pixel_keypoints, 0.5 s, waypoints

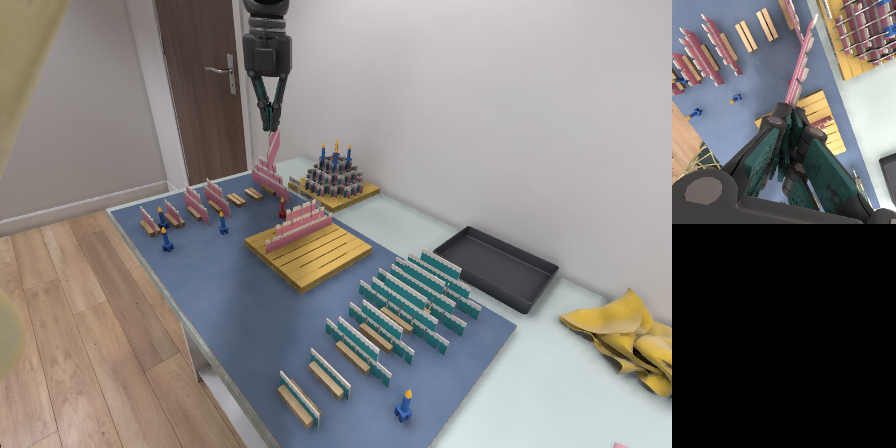R -129 -208 655, -6 84 54, 100 4 5, 1. Camera 1229, 6 -85 -53

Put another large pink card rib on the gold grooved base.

R450252378450362398456365385
